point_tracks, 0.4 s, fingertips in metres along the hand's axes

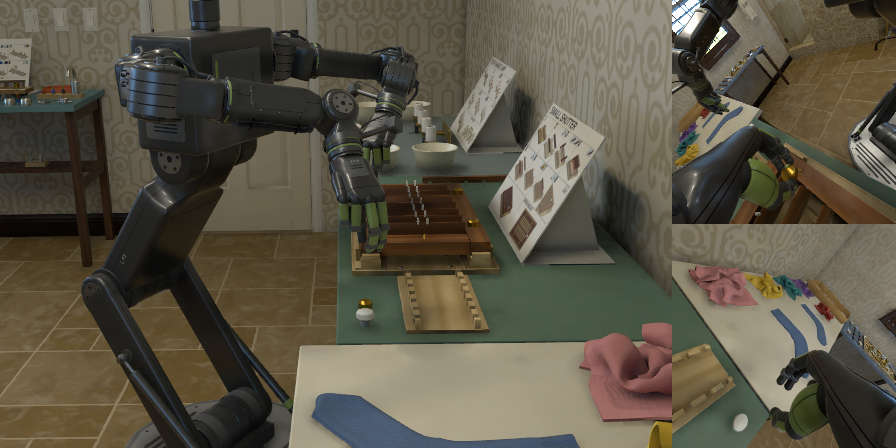R 53 26 1368, 3 95 30, 34 27 -90, 32, tips 15 24 124, 24 70 125, 6 71 125, -10 40 66, -22 39 60. L 74 -100 1773, 2 95 31, 50 -27 82, 17, tips 15 -30 124, 24 -62 125, 6 -61 125, -10 -43 56, -22 -42 51. Base. Camera 588, -2 -95 -30
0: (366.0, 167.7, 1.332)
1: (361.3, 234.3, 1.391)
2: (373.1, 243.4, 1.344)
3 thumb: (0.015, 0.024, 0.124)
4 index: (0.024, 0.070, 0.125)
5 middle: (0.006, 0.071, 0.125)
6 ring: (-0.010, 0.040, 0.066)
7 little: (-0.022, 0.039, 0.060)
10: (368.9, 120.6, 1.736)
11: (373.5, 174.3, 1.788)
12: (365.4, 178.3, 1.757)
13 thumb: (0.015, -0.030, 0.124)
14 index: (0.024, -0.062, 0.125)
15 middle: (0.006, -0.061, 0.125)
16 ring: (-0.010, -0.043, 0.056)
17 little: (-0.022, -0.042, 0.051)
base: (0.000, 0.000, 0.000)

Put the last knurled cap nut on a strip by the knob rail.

0: (363.7, 169.5, 1.424)
1: (359.1, 232.3, 1.482)
2: (369.9, 240.4, 1.435)
7 little: (-0.021, 0.039, 0.060)
10: (369.0, 120.5, 1.736)
11: (372.1, 175.0, 1.782)
12: (367.2, 177.4, 1.764)
13 thumb: (0.017, -0.046, 0.119)
14 index: (0.023, -0.053, 0.123)
15 middle: (0.005, -0.054, 0.122)
17 little: (-0.022, -0.041, 0.051)
base: (0.000, 0.000, -0.001)
